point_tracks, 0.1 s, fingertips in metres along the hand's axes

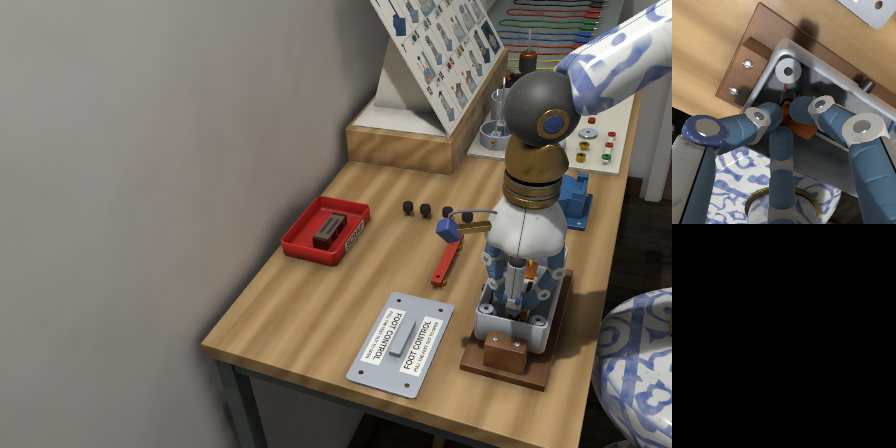R 219 90 777, 6 82 58, 40 -55 74, 10, tips 0 -10 147, 13 6 148, -13 5 148. Base. Camera 638, -10 -80 -59
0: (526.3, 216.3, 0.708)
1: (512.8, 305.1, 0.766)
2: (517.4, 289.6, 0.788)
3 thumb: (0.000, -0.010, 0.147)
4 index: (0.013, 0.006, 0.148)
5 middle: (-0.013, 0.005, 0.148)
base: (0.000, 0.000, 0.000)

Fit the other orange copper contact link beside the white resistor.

0: (526.1, 218.0, 0.709)
1: (513.5, 303.9, 0.771)
2: (516.6, 293.5, 0.786)
4 index: (0.006, 0.005, 0.146)
5 middle: (-0.005, 0.004, 0.144)
